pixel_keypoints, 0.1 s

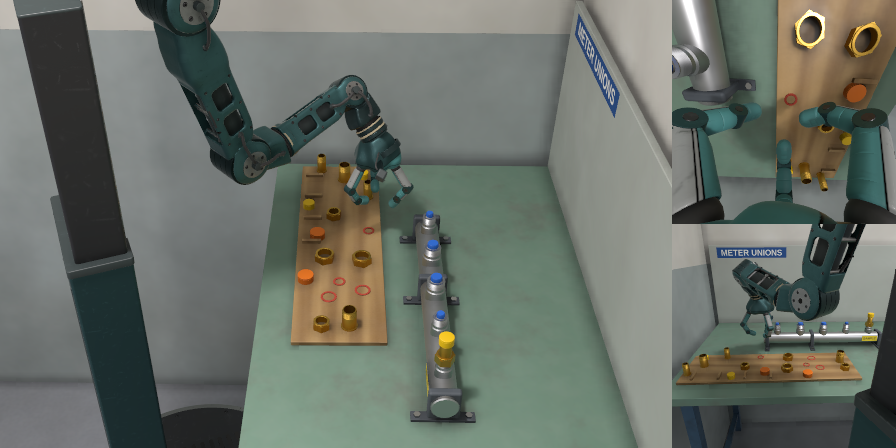R 84 -52 1815, 0 80 60, -88 -28 37, 45, tips 0 -37 144, 24 14 137, -24 14 137. Base. Camera 1960, 0 -80 -60

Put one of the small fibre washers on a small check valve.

R537403511547480512523470509t500510492i498499499m502499500 B500500500
